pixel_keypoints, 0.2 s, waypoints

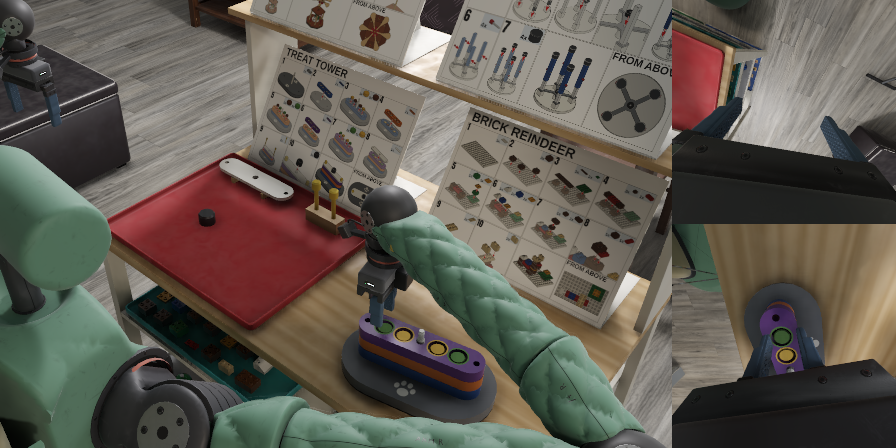R 80 149 1236, -1 79 61, 49 -53 69, 35. L -646 -240 1558, -1 79 61, -86 -32 40, 110. Camera 989, 1 -79 -61

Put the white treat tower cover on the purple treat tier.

R523496548514589546528563544 L189257502
